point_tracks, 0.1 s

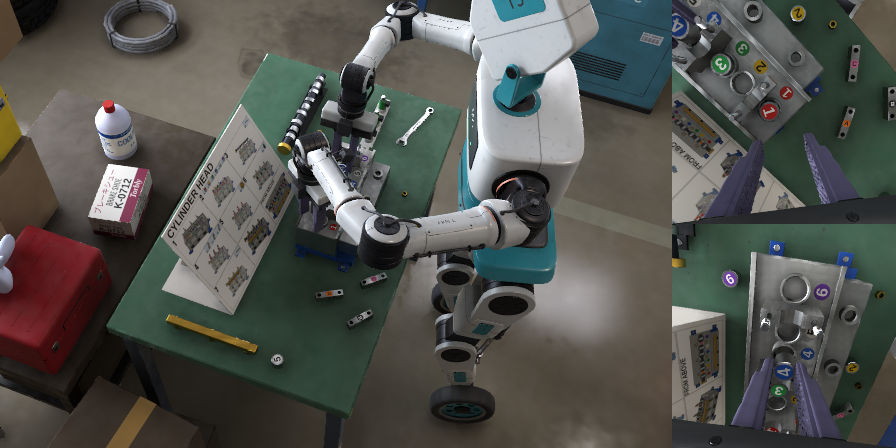R 15 -146 1981, -12 73 67, 94 30 -16, 26. L -59 -15 1871, -4 56 83, 55 70 -45, 50. Base. Camera 2517, 4 -56 -83
0: (347.1, 126.2, 1.901)
1: (332.3, 162.4, 1.985)
2: (349.5, 167.7, 1.977)
10: (310.7, 186.5, 1.772)
11: (318.1, 227.2, 1.855)
12: (302.2, 206.7, 1.887)
base: (0.000, 0.000, 0.000)

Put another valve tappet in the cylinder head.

0: (347.1, 126.4, 1.902)
1: (336.9, 164.0, 1.984)
2: (344.6, 166.4, 1.981)
10: (310.7, 186.5, 1.772)
11: (318.1, 227.1, 1.856)
12: (302.2, 206.7, 1.887)
base: (0.000, 0.000, 0.001)
